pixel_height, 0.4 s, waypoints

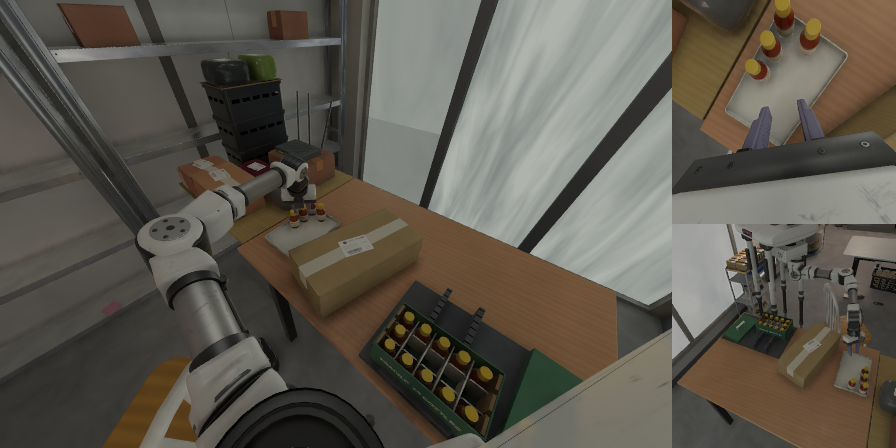R -127 511 662, -3 94 35, 100 0 8, 37. Base. Head -21 41. Camera 668, 0 66 75, 100 0 0

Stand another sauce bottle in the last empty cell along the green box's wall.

R291205130501488501500 B500500500 E501500
